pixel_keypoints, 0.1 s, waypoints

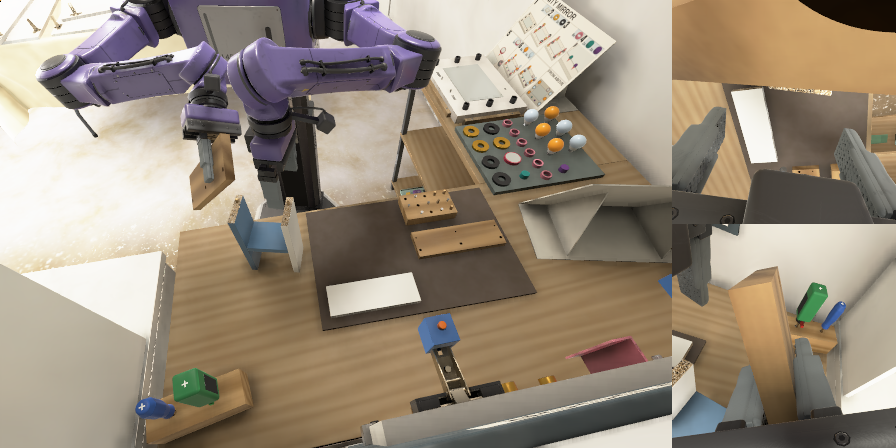R -218 -90 588, 15 98 -10, -80 7 -59, 20. L -102 -79 613, 1 62 78, 17 -77 61, 94. Base. Camera 799, -2 -56 -83

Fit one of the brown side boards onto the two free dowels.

R383351541389440522380437539 L436364486453407492442474500 B500500500
